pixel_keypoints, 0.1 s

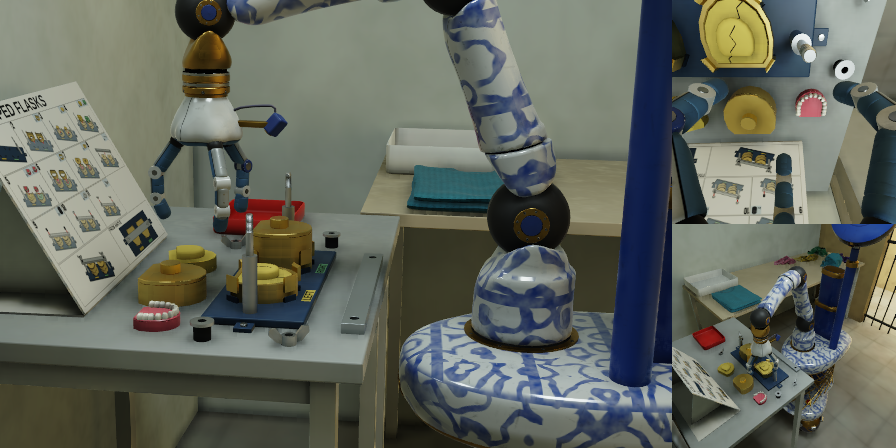R -167 -18 1243, -2 97 24, -60 18 -78, 101, tips 0 -63 147, 49 28 147, -49 28 147. Base. Camera 420, 2 -97 -24

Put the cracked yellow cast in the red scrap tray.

R395300511421428505368446518t500508500i490494500m510494500 B500500500
